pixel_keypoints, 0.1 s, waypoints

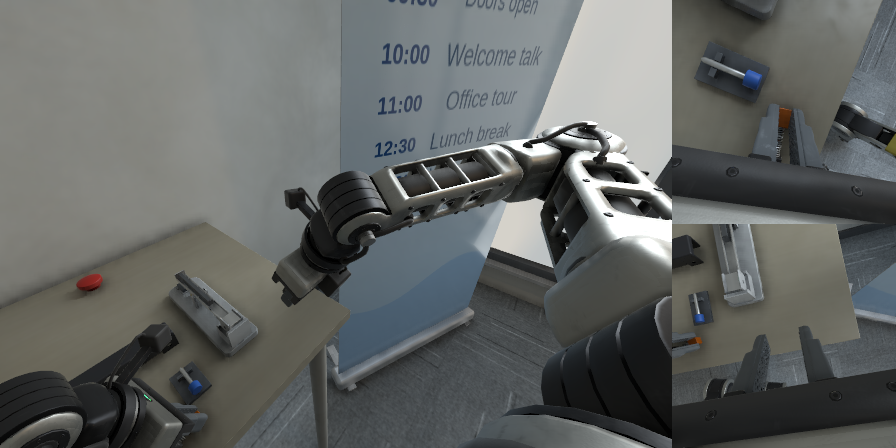R -61 107 424, -38 59 71, 62 -41 67, 32. L -207 279 379, 20 56 80, 88 25 -40, 12. Base. Camera 1208, 0 -85 -52

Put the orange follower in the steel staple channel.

R487540500449611501471584501 L278747422358754461341746444 B500500500
